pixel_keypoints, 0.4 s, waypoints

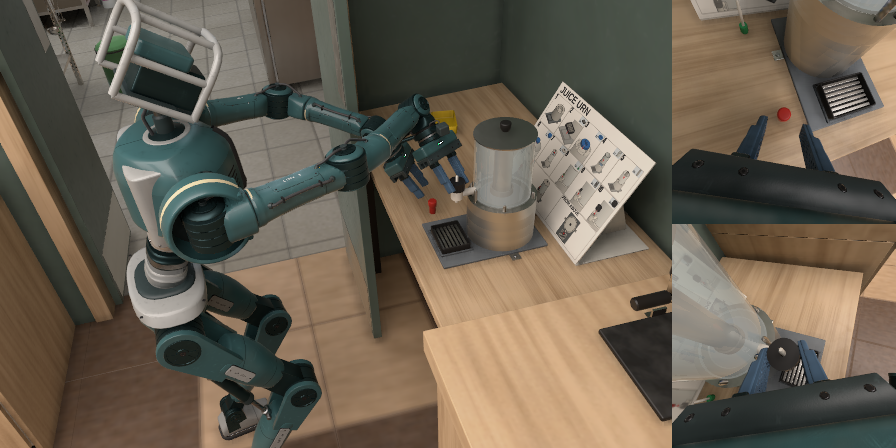R 294 -98 1494, 51 86 5, -76 47 -44, 39. L 232 -99 1671, 63 70 35, -30 63 -71, 45. Base. Camera 1080, -12 -77 -63

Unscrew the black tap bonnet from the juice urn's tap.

R586387483620435496618442504 L558396500 B500500500
